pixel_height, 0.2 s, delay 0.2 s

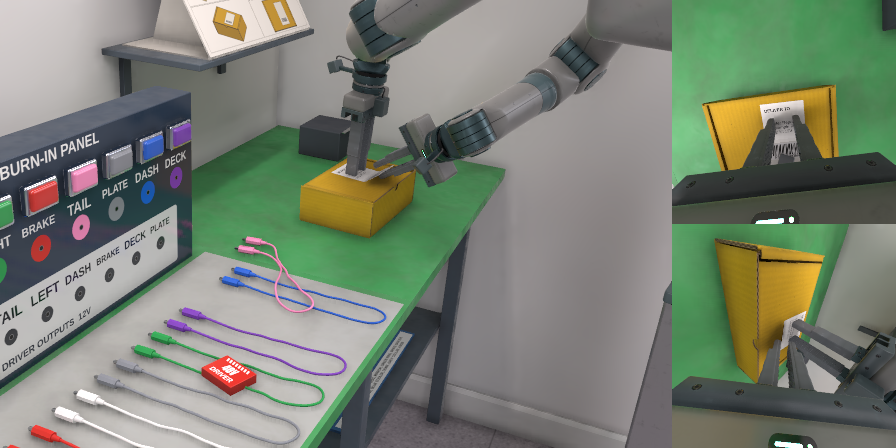R 134 530 1500, -52 53 67, -51 -82 25, 13. L 79 542 1532, -6 100 3, 44 0 90, 32. Base. Camera 629, 3 40 91, 100 -7 0

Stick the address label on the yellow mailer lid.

R399167107500500500501 L355167084500500500500 B500500500
